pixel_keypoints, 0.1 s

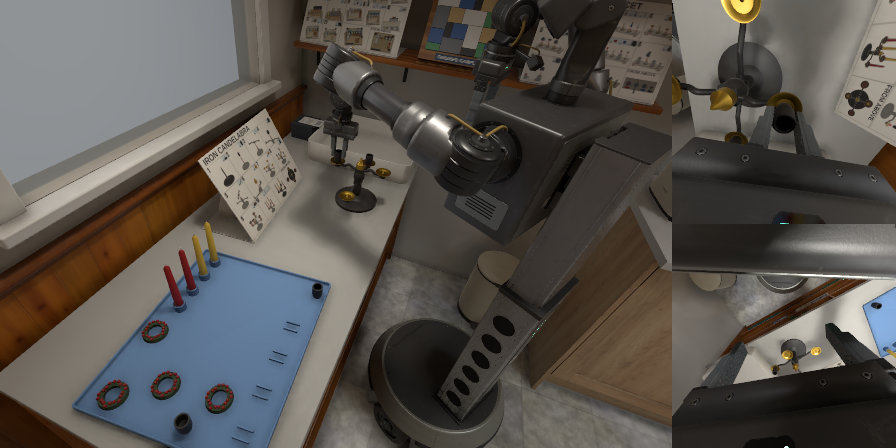R 364 -289 860, -8 76 64, -61 47 -64, 110. L 10 -251 1215, -8 76 64, -92 -29 24, 28. Base. Camera 766, 8 -76 -64

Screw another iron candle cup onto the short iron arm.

R660253500 L505348502496393501506397503 B500500500
